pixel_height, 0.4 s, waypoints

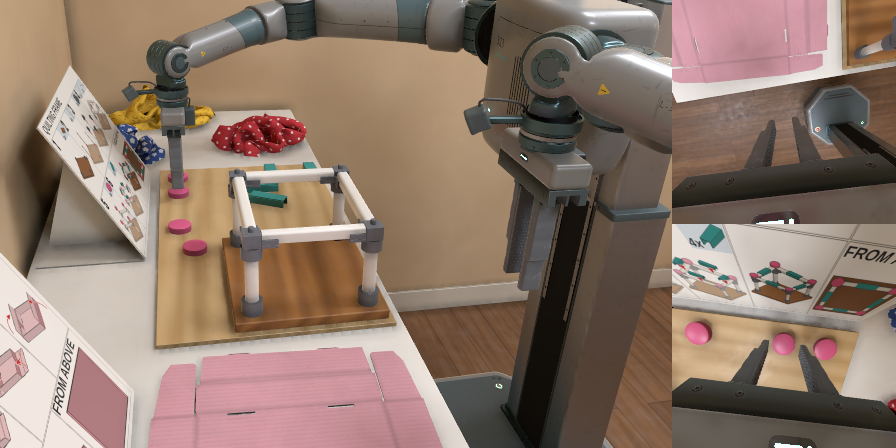R -324 589 1376, 0 100 0, -20 0 98, 56. L 247 419 723, 0 100 0, -20 0 98, 31. Base. Camera 640, 2 45 89, 100 -4 0

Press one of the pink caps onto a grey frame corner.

R177181040500501500500 L521271221 B500500500
